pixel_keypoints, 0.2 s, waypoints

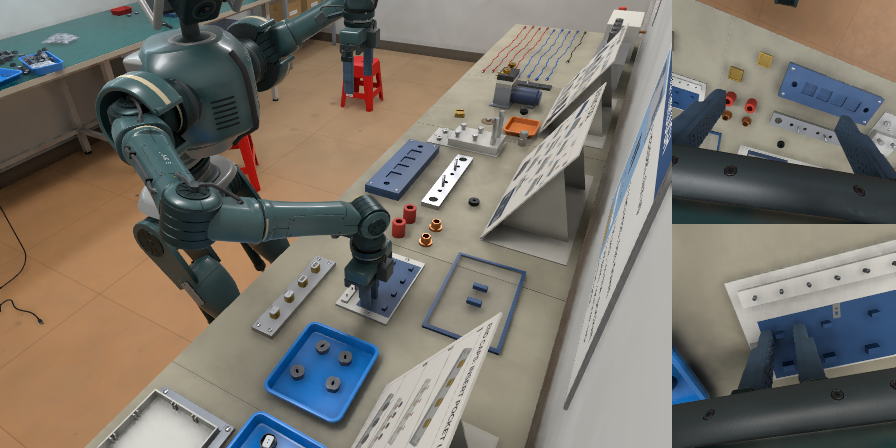R 68 149 970, 5 78 63, 51 -56 65, 21. L 53 -337 1114, 3 80 60, 39 -56 73, 110. Base. Camera 725, -3 -80 -60

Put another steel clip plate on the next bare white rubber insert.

R531546497525622495536599499 L521202500 B500500500
